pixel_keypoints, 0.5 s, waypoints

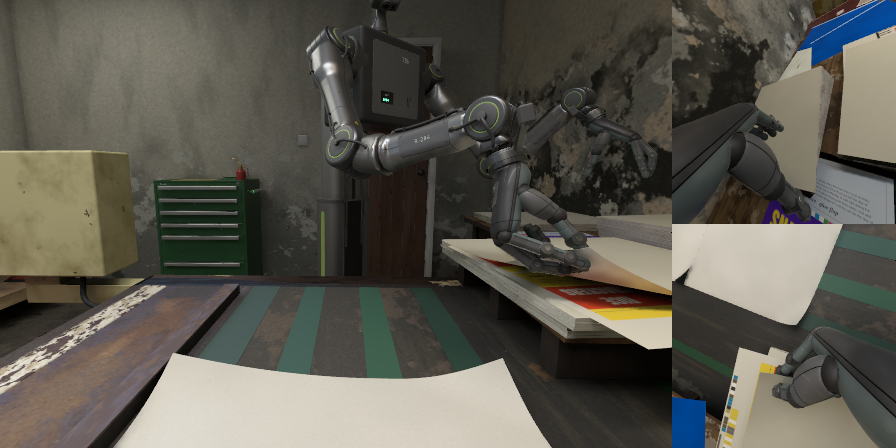R 340 50 494, 73 61 -32, -63 77 4, 0, tips 18 43 149, 28 60 150, 8 61 151, -12 48 79, -26 47 71. L 805 -150 1007, 0 99 16, -68 -12 72, 114, tips 18 13 147, 25 -124 148, 5 -124 149, -15 -125 145, -33 -123 122. Camera 306, 0 -99 -16

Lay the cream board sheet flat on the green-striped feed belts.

R646434520722494522711514522t505544479i493479490m497477487r500500494l502501495 L781357500748421500806422500
